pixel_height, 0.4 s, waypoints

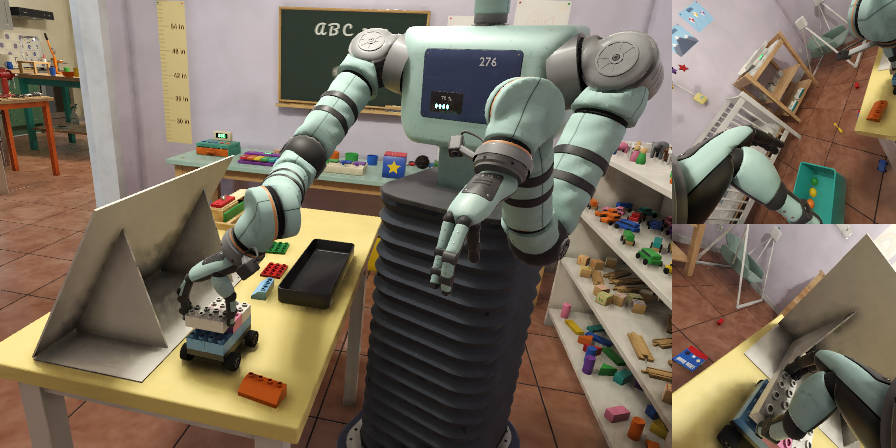R -175 369 594, 0 100 0, -97 0 26, 58, tips 11 5 104, 18 75 106, 3 76 105. L 154 214 472, 0 100 0, 61 0 79, 81, tips 13 10 103, 18 -89 104, 3 -90 105. Base. Camera 457, 2 33 94, 100 -5 0

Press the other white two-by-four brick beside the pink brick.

R209323074500501500486t503529496i499482499m500489499 L458267243 B500500500
